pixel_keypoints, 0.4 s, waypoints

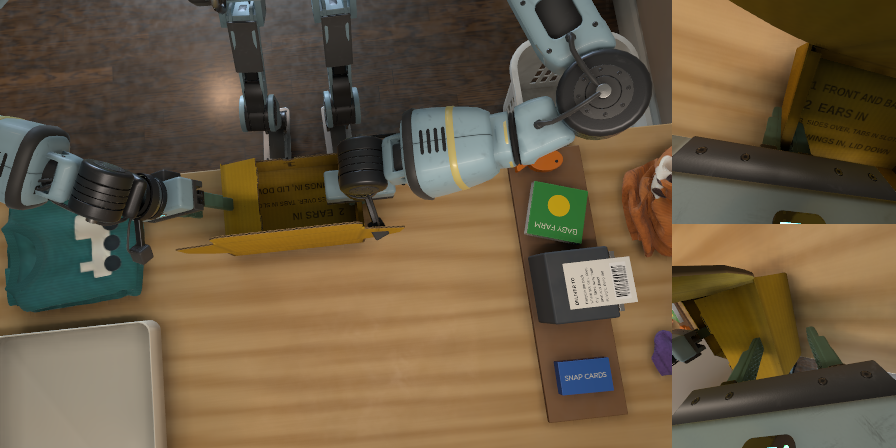R -214 -27 879, 51 9 86, -85 18 49, 61. L 38 -48 936, 0 17 99, -99 11 -1, 9. Base. Camera 942, 0 -15 -99

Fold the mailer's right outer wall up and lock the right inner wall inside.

R352454490407469517378476490 L523436505514461504525459504 B500500500
